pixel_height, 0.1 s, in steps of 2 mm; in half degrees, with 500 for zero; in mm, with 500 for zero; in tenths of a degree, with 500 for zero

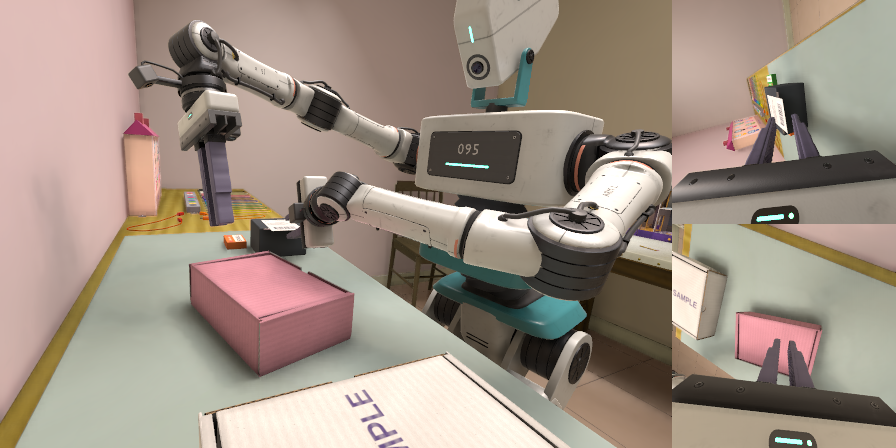R -166 107 505, 21 95 -23, -62 31 72, 15. L -87 172 750, -38 39 84, 16 92 -36, 30. Base. Camera 1072, 1 21 98, 100 -6 0

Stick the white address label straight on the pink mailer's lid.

R220216482 L289227447500500500500 B500500500
